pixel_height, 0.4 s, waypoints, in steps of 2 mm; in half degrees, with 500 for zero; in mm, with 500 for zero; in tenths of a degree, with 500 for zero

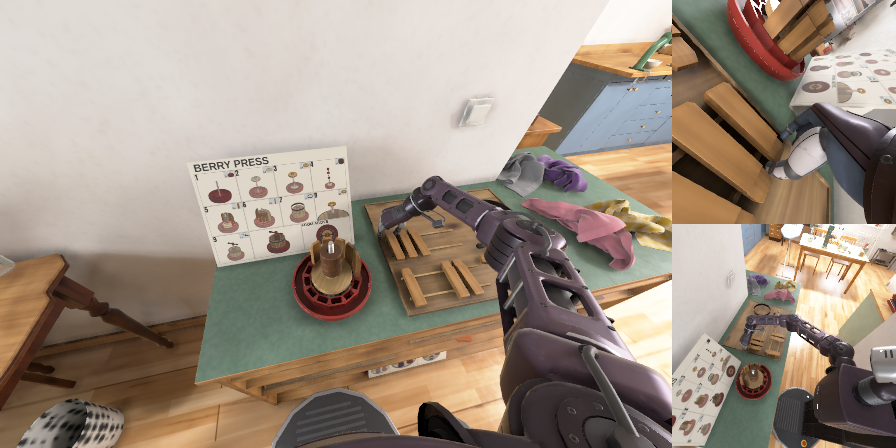R 167 554 470, -4 98 17, -98 -1 -19, 23, tips 13 15 105, 13 64 106, 5 37 62, -8 34 55, -18 33 50. Base. Camera 1380, 0 74 68, 100 0 0

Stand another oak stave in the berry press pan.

R387234412500500500500t500500500i500500499m500500500r500500500l500500500 B500500500
